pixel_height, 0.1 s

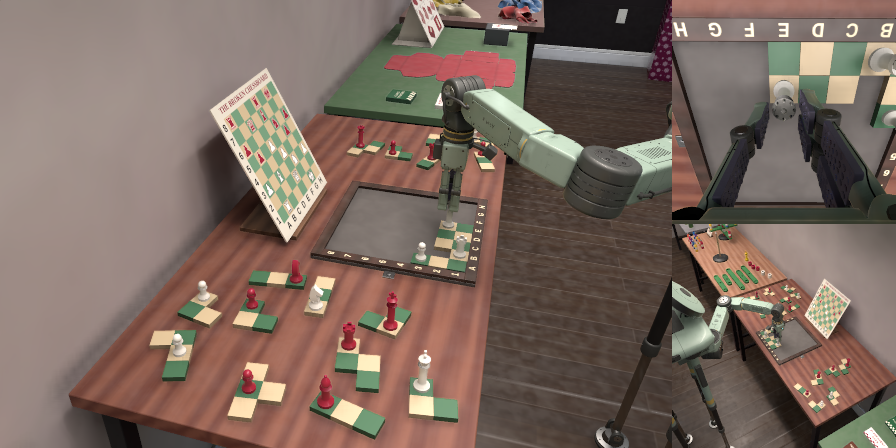R 262 643 1148, 0 100 0, -28 0 -96, 29. Base. Camera 731, 0 53 85, 100 -1 0

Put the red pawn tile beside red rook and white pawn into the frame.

R451183123
